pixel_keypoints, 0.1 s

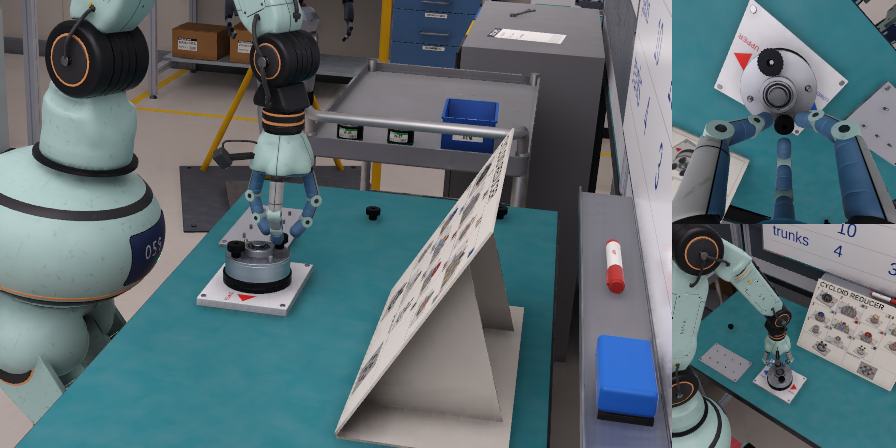R -81 7 1624, -4 94 34, 12 -33 94, 30, tips 0 -23 147, 20 11 147, -20 12 147. Base. Camera 656, 5 -94 -34

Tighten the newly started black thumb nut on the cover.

R446388500451516500437497500t500500500i500500500m500500500 B500500500
